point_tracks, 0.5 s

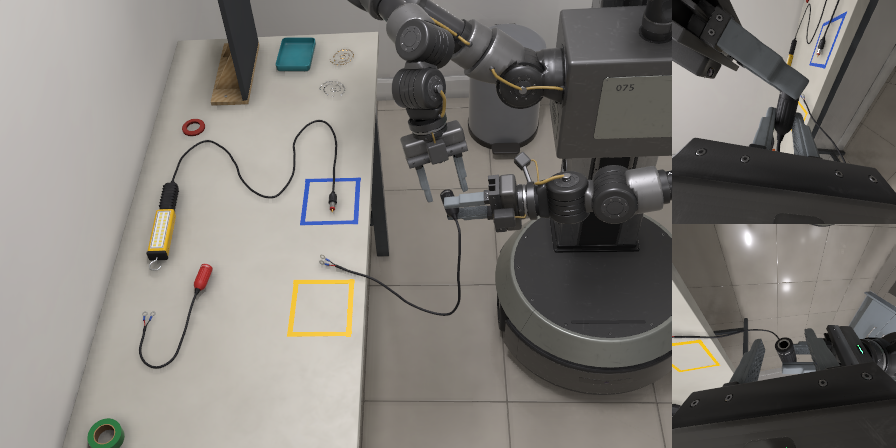R 206 -65 1613, 29 84 46, 95 -29 -6, 57. L 215 -29 1589, -96 9 27, 27 60 75, 24. Camera 1348, -10 -64 -76
0: (429.6, 131.6, 1.558)
1: (425.1, 194.4, 1.616)
2: (464.5, 182.3, 1.611)
10: (517.2, 201.2, 1.556)
11: (453.2, 214.6, 1.605)
12: (449.2, 200.0, 1.572)

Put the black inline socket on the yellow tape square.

0: (430.6, 135.9, 1.553)
1: (436.5, 195.7, 1.609)
2: (455.5, 189.8, 1.606)
10: (517.0, 200.9, 1.557)
11: (451.9, 210.3, 1.597)
12: (450.1, 203.7, 1.582)
